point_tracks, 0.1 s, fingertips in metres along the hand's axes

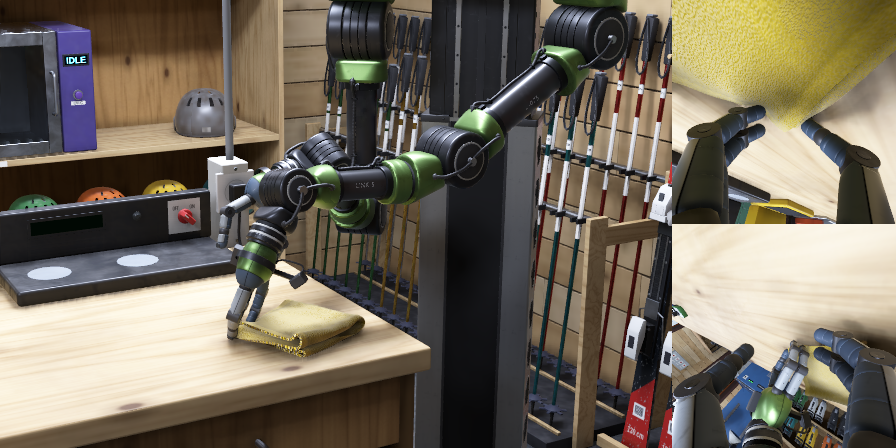R -161 48 1941, -40 89 -24, 74 46 48, 66, tips 0 -42 145, 12 41 146, -12 41 146. L -160 163 1846, -28 86 43, -27 36 -89, 39, tips 0 28 145, 12 -28 147, -12 -28 146. Camera 1561, 0 -97 -26
0: (270.3, 189.9, 1.970)
1: (222.4, 239.4, 1.921)
2: (261.2, 261.8, 1.962)
3 thumb: (0.000, -0.042, 0.145)
4 index: (0.012, 0.041, 0.146)
5 middle: (-0.012, 0.041, 0.146)
10: (256.4, 260.5, 1.794)
11: (231.9, 329.8, 1.820)
12: (244.2, 314.0, 1.872)
13 thumb: (0.000, 0.028, 0.145)
14 index: (0.012, -0.028, 0.147)
15 middle: (-0.012, -0.028, 0.146)

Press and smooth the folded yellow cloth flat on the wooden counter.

0: (270.2, 190.0, 1.970)
1: (222.0, 239.5, 1.920)
2: (261.2, 262.1, 1.962)
3 thumb: (0.000, -0.043, 0.145)
10: (259.6, 265.1, 1.784)
11: (232.0, 331.7, 1.819)
12: (245.5, 311.1, 1.874)
13 thumb: (0.000, 0.032, 0.146)
14 index: (0.012, -0.031, 0.148)
15 middle: (-0.012, -0.028, 0.147)
